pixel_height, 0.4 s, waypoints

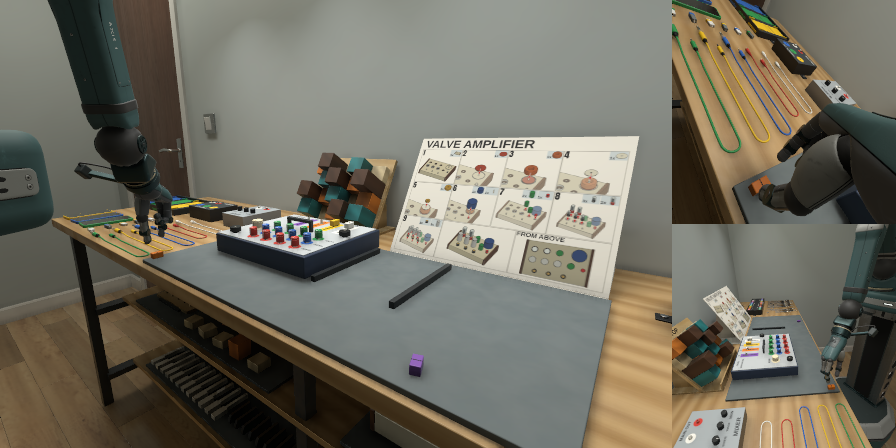R -409 202 765, -15 99 6, 14 -4 99, 19, tips 15 23 124, 15 71 126, 6 44 74. Base. Camera 266, 0 23 97, 100 1 0

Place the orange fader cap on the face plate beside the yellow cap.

R155241047513537535499t500500500i500500500m500500499 B500500500
